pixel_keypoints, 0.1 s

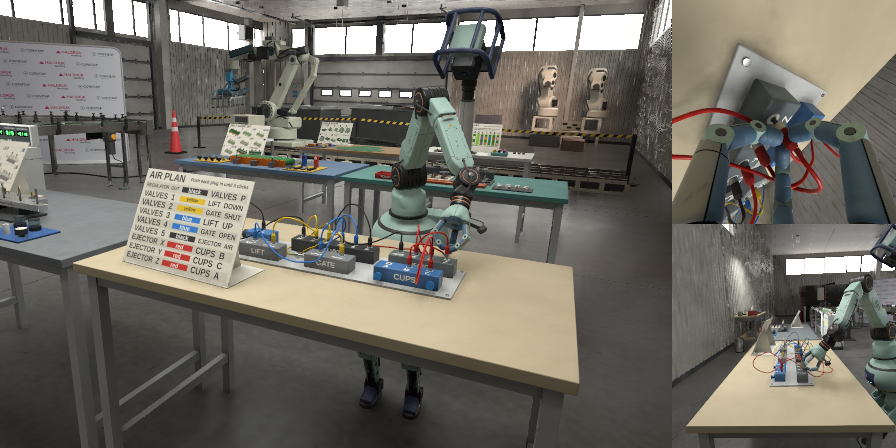R 332 81 1426, -33 86 -38, -26 -47 -84, 10, tips 0 -10 131, 13 7 133, -14 6 133. Base. Camera 510, 3 -97 -25

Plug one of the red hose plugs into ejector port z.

R619490501610543498609540504t500501499i491496495m509497495
